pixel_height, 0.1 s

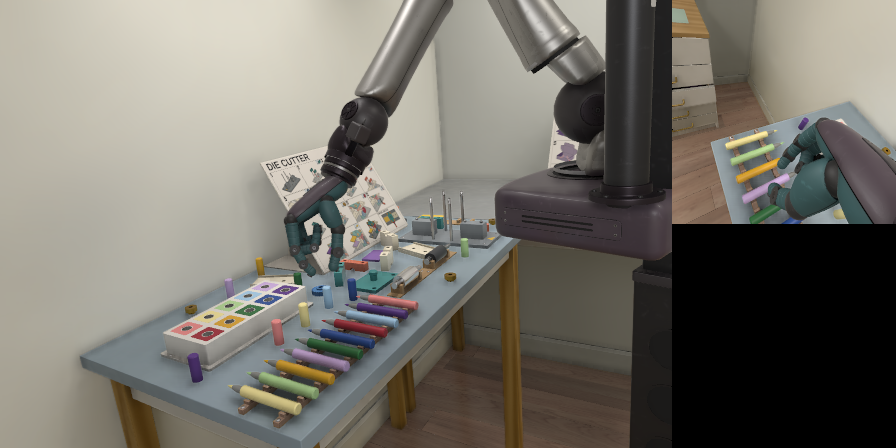R -52 247 731, 10 95 -30, -99 6 -13, 9, tips 15 29 124, 16 62 125, 6 44 74, -10 40 65, -21 39 59. Base. Camera 420, -3 25 97, 99 11 0

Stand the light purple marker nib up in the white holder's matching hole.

R312275157492478497504t499498501i499504501m500500500r500500501l500500500
